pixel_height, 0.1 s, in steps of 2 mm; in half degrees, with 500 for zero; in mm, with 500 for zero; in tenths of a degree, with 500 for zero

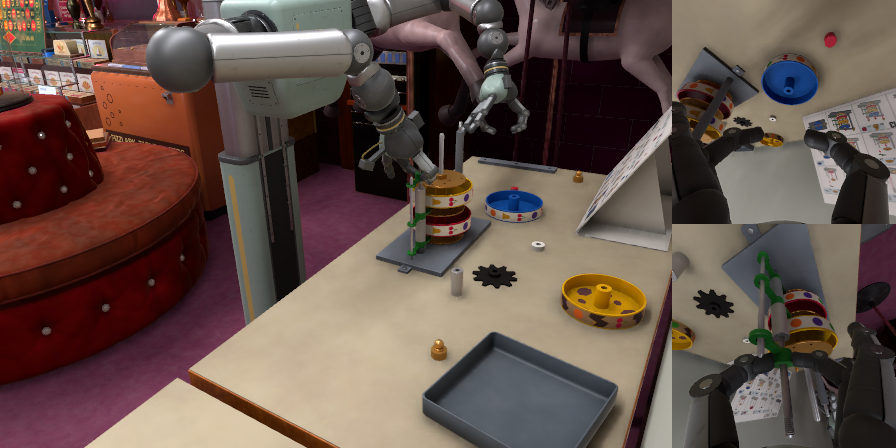R 149 401 1039, 41 86 31, -53 -6 85, 14, tips 0 -18 128, 23 78 145, 0 14 131, -23 77 145. L 396 404 1317, 4 86 -51, 97 8 21, 42, tips 0 31 129, 23 -102 129, 0 -29 130, -23 -99 132. Base. Camera 1385, -3 43 90, 100 6 0

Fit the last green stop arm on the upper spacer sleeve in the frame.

R420182486500500500486t500517489i500500500m500473480r500501500 L503132491t500500500i500500500m500499500r500496496 B500500500
